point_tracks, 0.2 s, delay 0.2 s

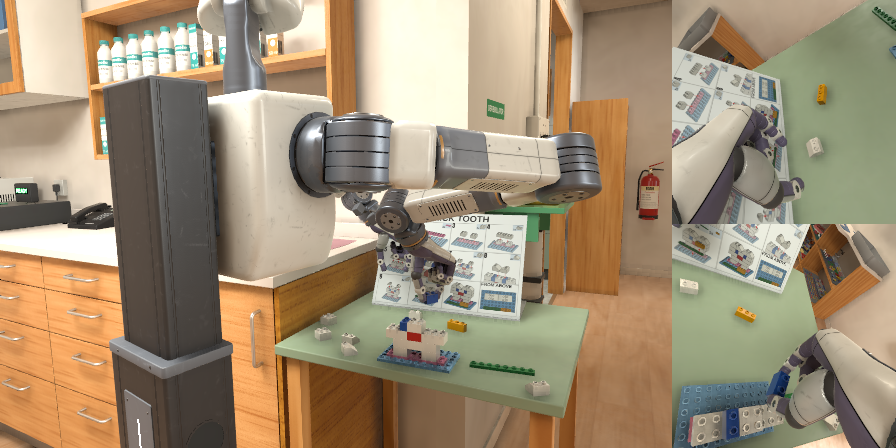R 206 154 1080, 3 99 14, 85 -9 51, 13, tips 15 26 124, 15 66 125, 7 44 65, -9 40 58, -21 41 52. L 162 117 1359, 3 99 13, -98 0 19, 28, tips 16 -17 124, 15 -76 125, 6 -43 74, -10 -40 66, -21 -40 59. Base. Camera 447, -3 -99 -14
0: (429.5, 239.2, 1.063)
1: (423.6, 294.8, 1.071)
2: (435.2, 292.3, 1.088)
3: (0.015, 0.026, 0.124)
4: (0.015, 0.066, 0.125)
5: (0.007, 0.044, 0.065)
6: (-0.009, 0.040, 0.058)
7: (-0.021, 0.041, 0.052)
10: (393.7, 222.5, 1.343)
11: (385.4, 265.7, 1.363)
12: (402.9, 266.0, 1.354)
13: (0.016, -0.017, 0.124)
14: (0.015, -0.076, 0.125)
15: (0.006, -0.043, 0.074)
16: (-0.010, -0.040, 0.066)
17: (-0.021, -0.040, 0.059)
base: (0.000, 0.000, 0.000)

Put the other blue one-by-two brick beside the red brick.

0: (428.9, 255.9, 1.034)
1: (427.6, 312.9, 1.041)
2: (430.5, 310.1, 1.059)
3: (0.020, 0.067, 0.104)
4: (0.024, 0.024, 0.101)
5: (0.007, 0.045, 0.063)
6: (-0.010, 0.041, 0.057)
7: (-0.021, 0.042, 0.050)
10: (393.4, 222.5, 1.343)
11: (385.2, 265.7, 1.364)
12: (402.7, 266.0, 1.355)
14: (0.015, -0.077, 0.125)
17: (-0.022, -0.039, 0.059)
